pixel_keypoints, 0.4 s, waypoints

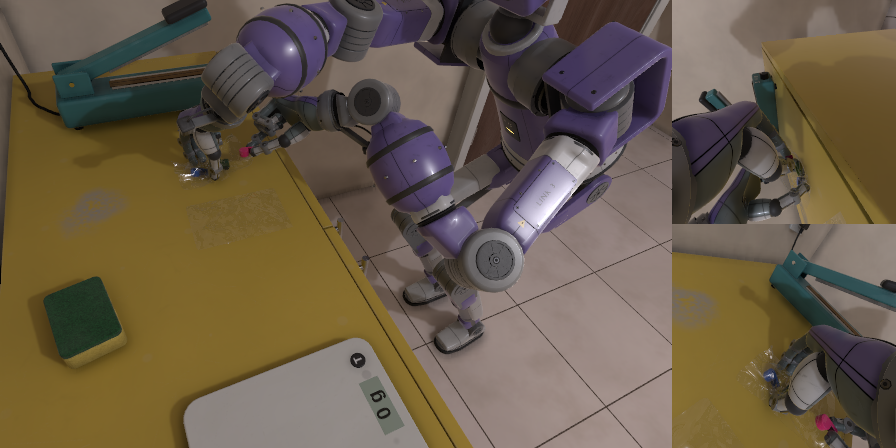R -221 -100 741, -7 69 72, -68 -56 47, 36, tips 15 21 124, 24 73 125, 6 73 125, -10 40 65. L -139 -134 753, -81 58 5, 44 67 -60, 0, tips 16 -37 124, 16 -55 125, 6 -45 64, -10 -42 57. Camera 488, 7 -70 -71

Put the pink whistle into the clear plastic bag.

R358318501378422502362401499t500501500i500499500m500500500r500500499 L471324498t501493498i501507498m500500500r500501501
